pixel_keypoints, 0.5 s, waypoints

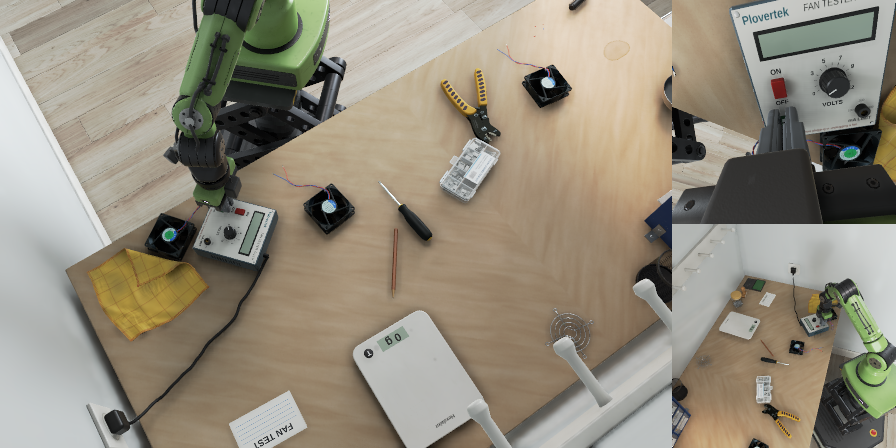R -229 -42 1206, 0 39 92, -28 88 -38, 6. Camera 1148, -3 -40 -92

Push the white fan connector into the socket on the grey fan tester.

R373428496392457497386477496
